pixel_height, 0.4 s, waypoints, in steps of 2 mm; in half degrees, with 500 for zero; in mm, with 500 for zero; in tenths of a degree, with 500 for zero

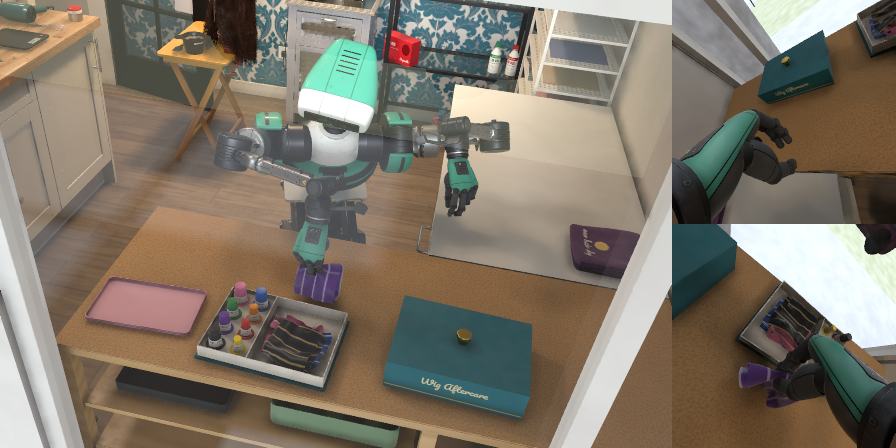R 27 1065 1261, 7 96 28, -25 29 -92, 0, tips 15 35 125, 22 50 125, 6 50 127, -10 43 56, -22 42 51. L 386 1003 1477, -1 100 1, -21 -1 98, 24, tips 15 -27 124, 24 -66 125, 6 -66 125, -10 -40 66, -22 -39 59. Base. Camera 1993, 4 59 81, 100 -7 0

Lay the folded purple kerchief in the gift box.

R303309441500500500500t503528489i498487494m498487492r500500500l500500500 L450207495500500500501t500500500i500500500m500499500r500500501l500500499 B500500500
